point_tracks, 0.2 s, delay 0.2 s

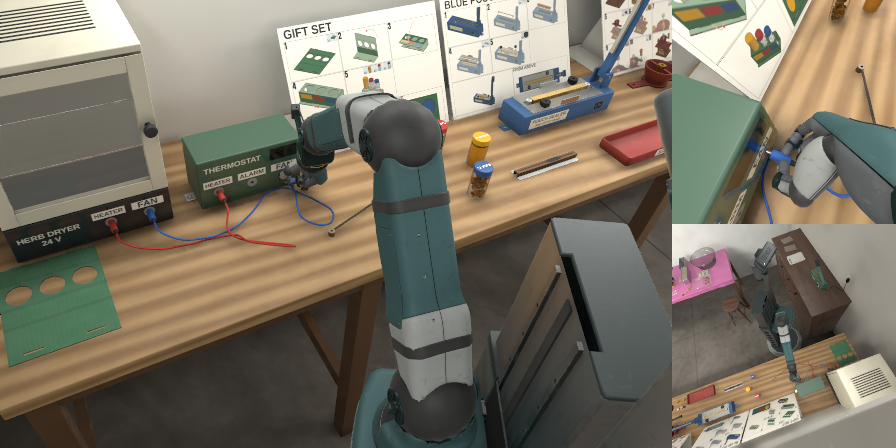R -107 -89 1256, -74 32 60, 67 20 72, 0, tips 15 37 106, 19 58 108, 6 45 63. Base. Camera 858, 6 -71 -70
0: (326.1, 161.2, 1.184)
1: (282.6, 181.0, 1.248)
2: (289.3, 183.2, 1.263)
3: (0.015, 0.037, 0.106)
4: (0.019, 0.058, 0.108)
5: (0.006, 0.045, 0.063)
base: (0.000, 0.000, 0.000)

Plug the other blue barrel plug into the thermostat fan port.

0: (325.9, 160.9, 1.185)
1: (282.4, 180.6, 1.249)
2: (289.2, 182.9, 1.264)
3: (0.022, 0.055, 0.095)
4: (0.022, 0.040, 0.096)
